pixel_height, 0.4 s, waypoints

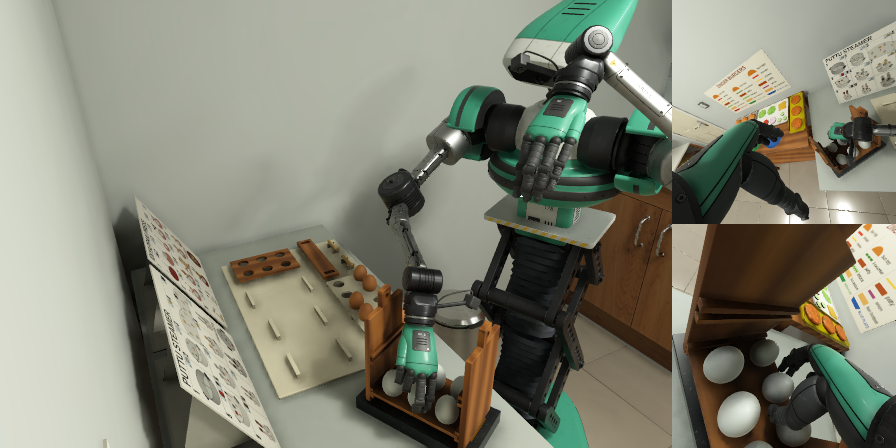R 130 742 736, -14 99 3, -5 2 -100, 49, tips 15 15 124, 24 79 126, 6 79 125, -10 40 65, -21 39 59. L 317 318 774, 0 100 0, 67 0 75, 96, tips 15 12 123, 21 -106 124, 4 -106 125, -13 -107 122, -28 -104 102. Base. Camera 829, -2 44 90, 100 4 0

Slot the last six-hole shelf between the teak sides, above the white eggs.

R420368132499510500501t500499500i499500500m500500500r500501500l500500500 L535179512 B500500500
